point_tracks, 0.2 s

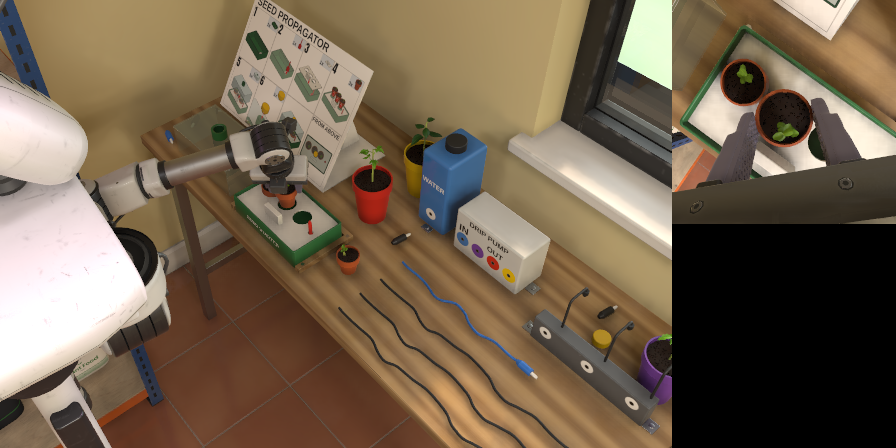R -107 -79 1597, 6 31 95, 100 2 -7, 47. Base. Camera 1217, -2 -68 -74
0: (276.9, 164.0, 1.483)
1: (268.6, 185.6, 1.599)
2: (300.1, 186.0, 1.595)
base: (0.000, 0.000, 0.000)

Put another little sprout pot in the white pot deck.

0: (277.7, 171.9, 1.498)
1: (270.0, 192.6, 1.614)
2: (300.2, 193.0, 1.610)
